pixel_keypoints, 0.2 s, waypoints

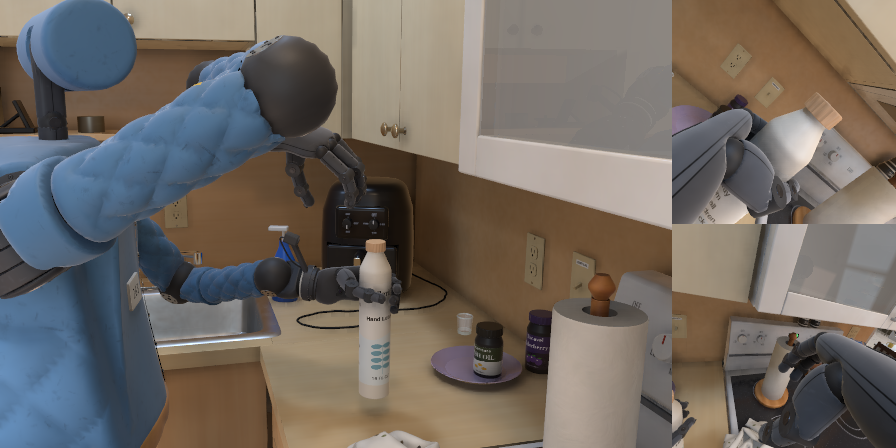R -6 -44 897, 33 85 41, 88 -12 -47, 64, tips 17 6 124, 27 87 125, 6 87 125, -16 88 121. L 89 123 1075, 64 28 -72, -77 13 -63, 16, tips 17 -28 121, 25 -65 123, 6 -57 123, -14 -65 120. Camera 570, 0 -98 -20

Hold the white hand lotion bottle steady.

R465345517464463516515460506t500500500i500500500m500500500r500500500 L498567481528608475539604465t503476492i499510498m500507497r500505499
